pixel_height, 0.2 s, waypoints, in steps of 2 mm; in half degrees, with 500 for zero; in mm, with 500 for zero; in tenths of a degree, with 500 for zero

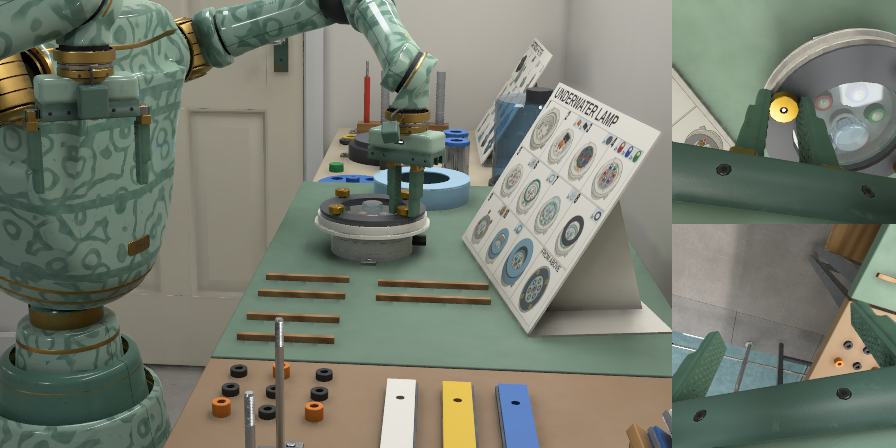R -287 282 1159, -1 100 0, 91 1 41, 110. L 108 412 1511, -1 100 0, -83 0 55, 23. Base. Camera 1319, 0 28 96, 100 0 0

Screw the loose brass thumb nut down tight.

R090177519 L404206454499556499488 B500500500
